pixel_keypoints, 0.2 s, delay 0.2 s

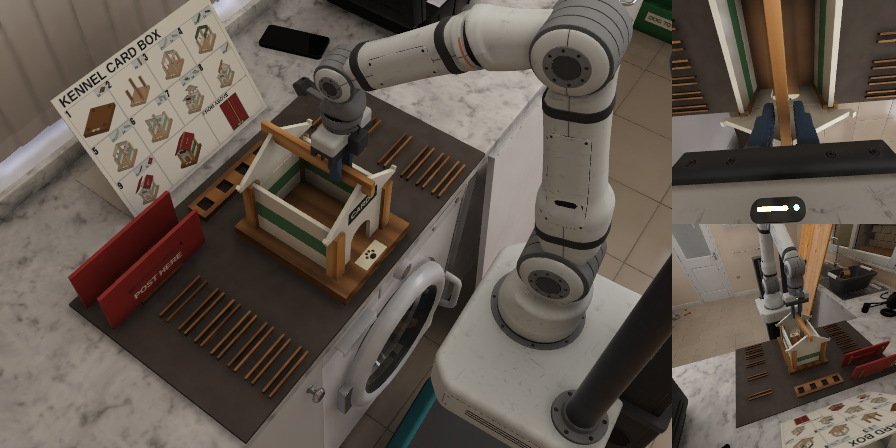R 9 -97 1266, 0 59 81, 60 -65 47, 21. Base. Camera 1213, 0 -59 -81

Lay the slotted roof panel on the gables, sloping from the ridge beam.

R505341495496425494512400496 B500500500
